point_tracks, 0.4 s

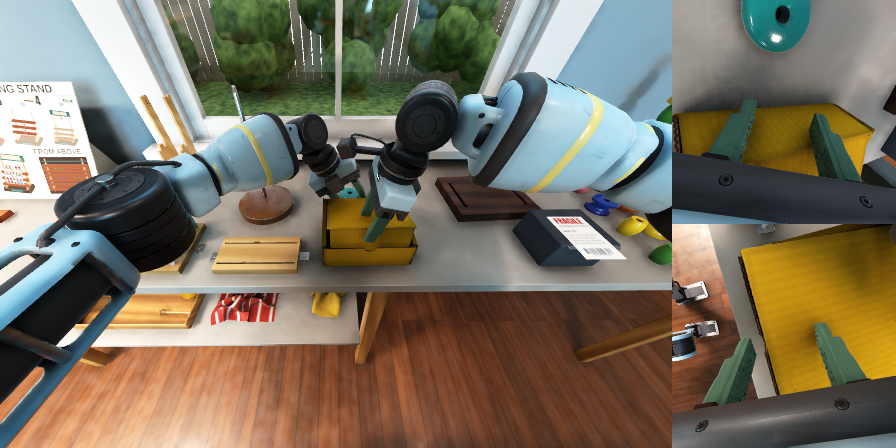R 63 -2 433, -25 64 73, -1 -75 66, 56. L 46 -57 581, 52 59 62, 85 -37 -36, 51. Base. Head 0 46. Camera 423, 0 -70 -72
0: (395.1, 171.9, 0.346)
1: (370.0, 237.7, 0.408)
2: (365.8, 208.1, 0.459)
10: (327.7, 166.6, 0.507)
11: (365.0, 195.3, 0.568)
12: (340.9, 206.5, 0.594)
base: (0.000, 0.000, 0.000)
head: (0.001, 0.799)

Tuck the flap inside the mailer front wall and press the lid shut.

0: (395.3, 172.3, 0.344)
1: (369.7, 236.3, 0.410)
2: (365.7, 207.6, 0.456)
10: (327.6, 166.3, 0.507)
11: (364.9, 195.1, 0.568)
12: (340.9, 206.3, 0.594)
